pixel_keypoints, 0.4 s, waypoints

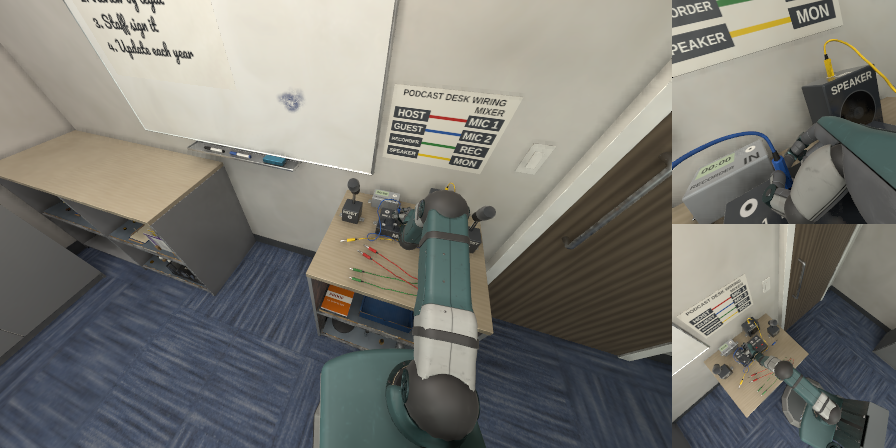R 286 -58 1047, -40 -28 87, 87 -42 27, 1, tips 22 35 105, 19 57 108, 7 45 63. Base. Camera 790, 0 -68 -74

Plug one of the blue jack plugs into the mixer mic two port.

R578489497559480499560479496t499518489i504482488m500500500 B500500500
